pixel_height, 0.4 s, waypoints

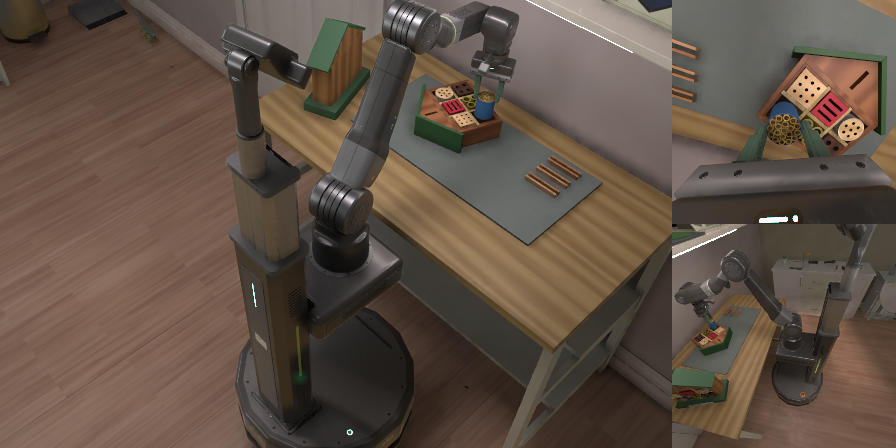R 419 1241 1568, 0 100 0, -92 0 40, 49. Base. Camera 1387, 0 75 66, 100 0 0

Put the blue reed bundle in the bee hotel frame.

R485099127500500501495 B500500500
